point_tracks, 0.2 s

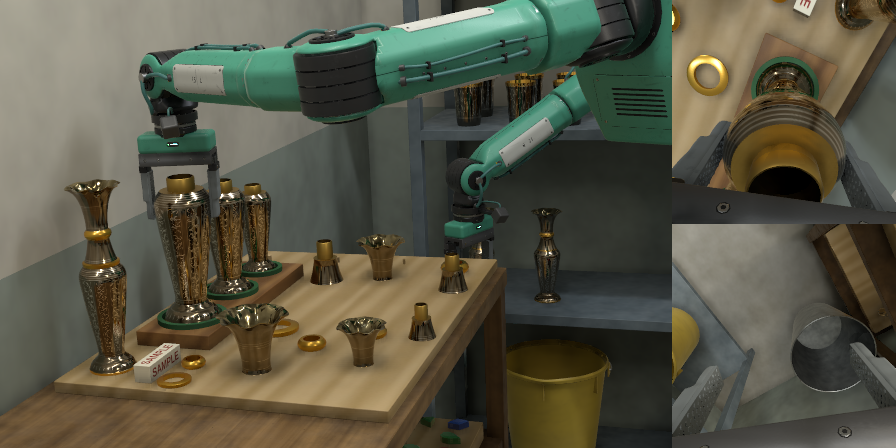R 279 107 2209, 6 97 24, -67 21 -71, 110. L -235 -22 1640, 6 97 24, -99 3 12, 88. Base. Camera 1394, -6 -97 -24
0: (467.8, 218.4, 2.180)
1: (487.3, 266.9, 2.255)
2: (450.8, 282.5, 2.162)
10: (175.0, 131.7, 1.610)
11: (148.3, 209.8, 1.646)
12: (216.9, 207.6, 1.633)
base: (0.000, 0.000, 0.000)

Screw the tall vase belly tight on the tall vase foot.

0: (467.6, 218.5, 2.180)
1: (487.1, 267.0, 2.254)
2: (450.7, 282.6, 2.162)
10: (176.0, 134.0, 1.610)
11: (158.8, 208.5, 1.665)
12: (207.5, 213.8, 1.613)
